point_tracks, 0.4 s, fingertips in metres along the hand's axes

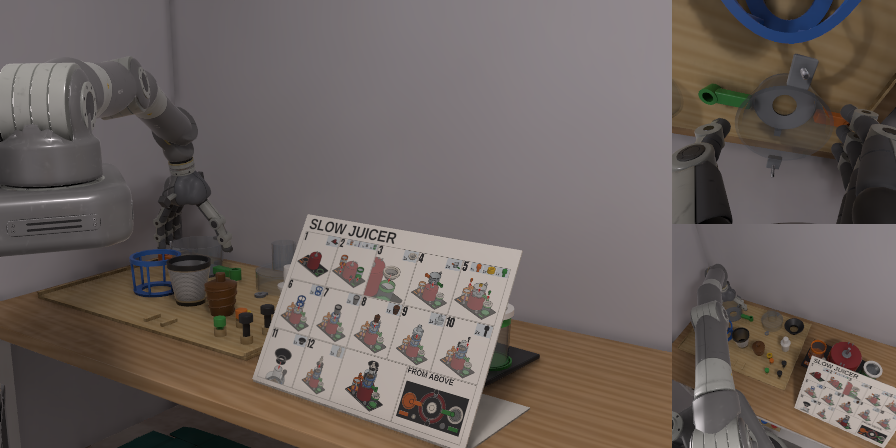R -334 38 2110, 12 91 39, -88 -9 46, 147, tips 0 -86 176, 30 83 178, 0 84 178, -30 83 178. Base. Camera 595, -2 -97 -22
0: (186.3, 192.7, 2.063)
1: (224.2, 242.4, 2.072)
2: (167.7, 235.8, 2.148)
3 thumb: (0.000, -0.086, 0.176)
4 index: (0.030, 0.083, 0.178)
5 middle: (0.000, 0.084, 0.178)
6 ring: (-0.030, 0.083, 0.178)
base: (0.000, 0.000, 0.000)

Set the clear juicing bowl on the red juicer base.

0: (186.6, 195.1, 2.065)
1: (224.5, 244.8, 2.074)
2: (167.9, 238.1, 2.150)
4 index: (0.030, 0.084, 0.178)
6 ring: (-0.030, 0.084, 0.178)
